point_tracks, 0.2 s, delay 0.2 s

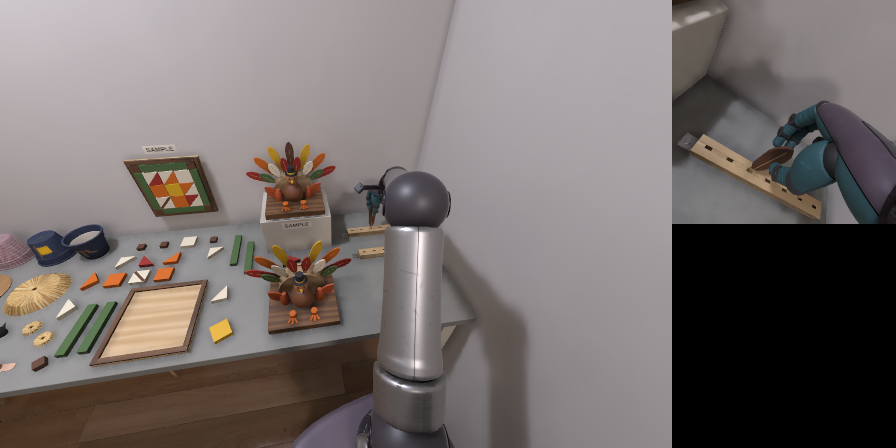R 140 -55 942, -1 72 69, -16 -69 71, 18, tips 15 30 124, 24 63 125, 6 63 126, -10 40 66, -21 39 59. Base. Head -20 40. Camera 681, 0 -77 -64
0: (375.8, 182.0, 0.858)
1: (373.3, 211.8, 0.928)
2: (370.6, 205.3, 0.955)
3: (0.015, 0.030, 0.124)
4: (0.024, 0.063, 0.125)
5: (0.006, 0.063, 0.126)
6: (-0.010, 0.040, 0.066)
7: (-0.021, 0.039, 0.059)
base: (0.000, 0.000, 0.000)
head: (-0.342, 0.697)

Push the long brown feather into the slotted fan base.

0: (375.7, 182.7, 0.861)
1: (372.9, 211.6, 0.934)
2: (370.8, 206.6, 0.954)
3: (0.015, 0.034, 0.124)
4: (0.024, 0.058, 0.125)
5: (0.006, 0.057, 0.126)
head: (-0.339, 0.699)
